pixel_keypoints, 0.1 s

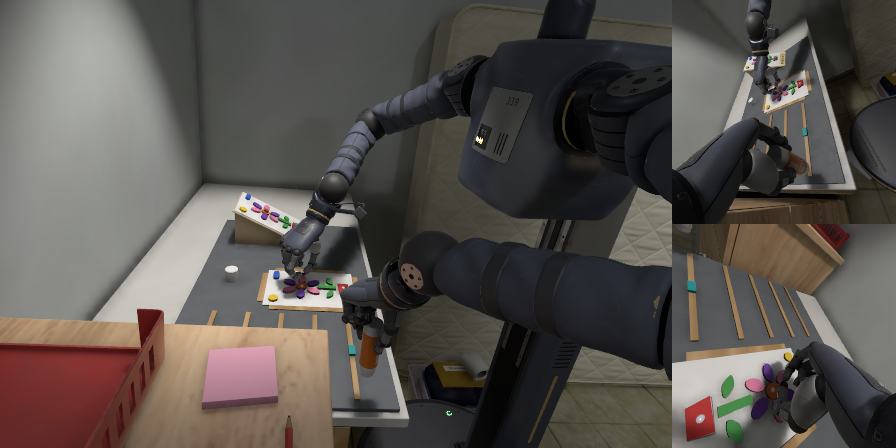R -82 123 918, -9 91 39, -67 24 -71, 3, tips 17 33 107, 19 57 108, 7 44 69, -10 41 61, -21 40 55. L 58 177 604, -9 91 40, 43 40 -81, 22, tips 15 -30 124, 23 -67 125, 6 -67 125, -10 -43 56, -22 -42 51. Base. Camera 531, 9 -91 -40

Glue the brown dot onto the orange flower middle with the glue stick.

R467510504467576501462579507t500502499i500497499m500500501r500500500l500500500 L547570499540679510531662489t502474490i498514496m500513495r500500500l500500500 B500500500
